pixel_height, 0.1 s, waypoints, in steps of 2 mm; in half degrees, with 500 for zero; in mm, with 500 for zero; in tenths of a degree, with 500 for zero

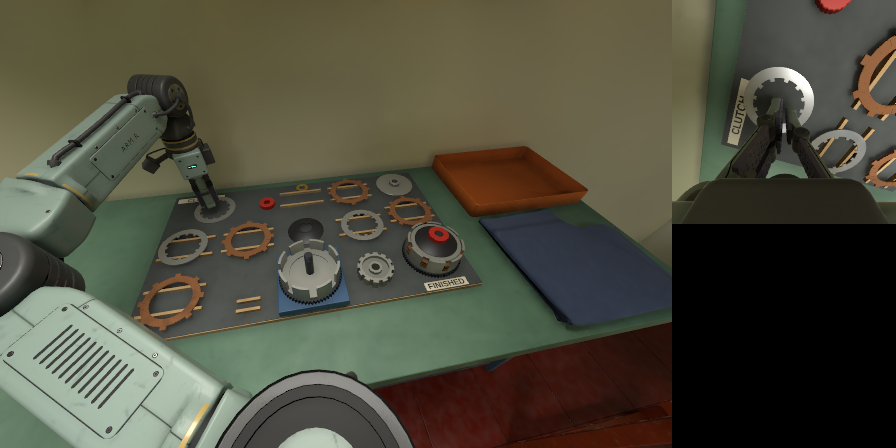R -318 411 487, 0 100 0, 53 0 -85, 4. Base. Camera 1313, 0 71 70, 100 0 0

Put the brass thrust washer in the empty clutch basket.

R208202448500500501503 B500500500
